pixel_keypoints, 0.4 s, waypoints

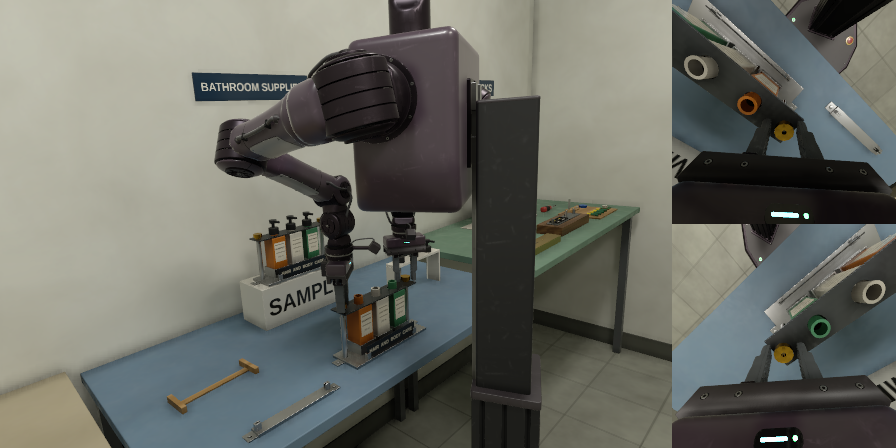R 198 150 1251, 6 97 21, -99 9 -13, 36. L 17 199 1090, 7 97 22, -20 23 -95, 36. Base. Camera 589, -7 -97 -22

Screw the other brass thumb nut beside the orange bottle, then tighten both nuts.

R566516501574573511560580490 L502548500509624501502611500 B500500500
